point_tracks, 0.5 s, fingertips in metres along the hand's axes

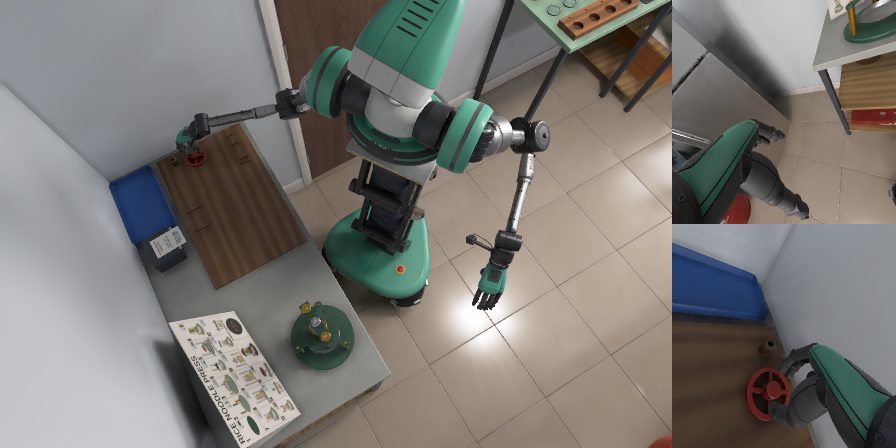R -573 -291 1834, 5 38 92, -97 -22 14, 44, tips 15 18 124, 24 76 125, 6 77 125, -10 40 66, -21 39 60. L 470 210 1501, 5 37 93, 33 -88 34, 96, tips 15 12 123, 21 -101 126, 4 -106 126, -13 -107 122, -28 -104 102. Base. Camera 1609, -5 -39 -92
0: (180.5, 133.0, 1.723)
1: (198.7, 151.6, 1.829)
2: (184.0, 148.4, 1.838)
3 thumb: (0.015, 0.018, 0.124)
4 index: (0.024, 0.076, 0.125)
5 middle: (0.006, 0.077, 0.125)
6 ring: (-0.010, 0.040, 0.066)
7 little: (-0.021, 0.039, 0.060)
10: (488.3, 277.7, 1.390)
11: (482.8, 271.0, 1.520)
12: (475.0, 304.1, 1.481)
13 thumb: (0.015, 0.012, 0.123)
14 index: (0.021, -0.101, 0.126)
15 middle: (0.004, -0.106, 0.126)
16 ring: (-0.013, -0.107, 0.122)
17 little: (-0.028, -0.104, 0.102)
base: (0.000, 0.000, 0.000)

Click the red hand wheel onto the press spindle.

0: (180.4, 132.3, 1.727)
1: (198.5, 150.9, 1.833)
2: (183.8, 147.6, 1.842)
3 thumb: (0.015, 0.017, 0.124)
5 middle: (0.006, 0.076, 0.125)
6 ring: (-0.010, 0.041, 0.065)
7 little: (-0.021, 0.039, 0.059)
10: (488.4, 277.8, 1.390)
11: (482.9, 271.1, 1.521)
12: (475.1, 304.2, 1.482)
14 index: (0.021, -0.105, 0.125)
